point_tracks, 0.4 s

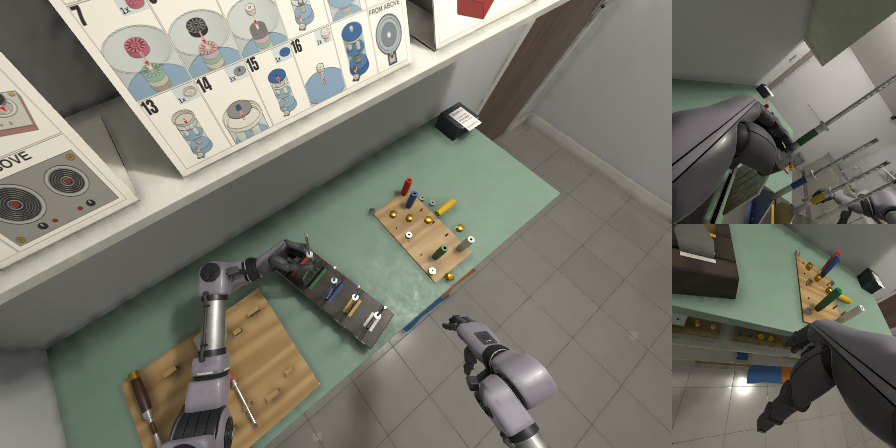R 331 333 705, 2 61 79, -14 -78 61, 96, tips 15 -12 123, 26 105 124, 5 106 125, -16 106 122, -40 102 103. L -68 100 675, 95 28 -14, -31 85 -42, 4, tips 15 -37 124, 21 -56 125, 5 -56 125, -12 -43 55, -28 -40 51. Base. Camera 851, 0 -44 -90
0: (474.9, 333.3, 0.610)
1: (466.5, 369.6, 0.669)
2: (448.2, 323.8, 0.740)
3: (0.015, -0.012, 0.123)
4: (0.026, 0.105, 0.124)
5: (0.005, 0.106, 0.125)
6: (-0.016, 0.106, 0.122)
7: (-0.040, 0.102, 0.103)
10: (266.6, 247.7, 0.692)
11: (307.0, 265.6, 0.670)
12: (310.3, 257.0, 0.680)
13: (0.015, -0.037, 0.124)
14: (0.021, -0.056, 0.125)
15: (0.005, -0.056, 0.125)
16: (-0.012, -0.043, 0.055)
17: (-0.028, -0.040, 0.051)
base: (0.000, 0.000, 0.000)

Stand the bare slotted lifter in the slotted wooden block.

0: (474.8, 333.3, 0.610)
1: (466.5, 369.5, 0.669)
2: (448.2, 323.8, 0.740)
10: (267.6, 250.0, 0.701)
11: (308.2, 266.1, 0.681)
12: (310.7, 259.1, 0.689)
13: (0.017, -0.057, 0.116)
14: (0.020, -0.046, 0.121)
15: (0.005, -0.047, 0.120)
17: (-0.027, -0.039, 0.052)
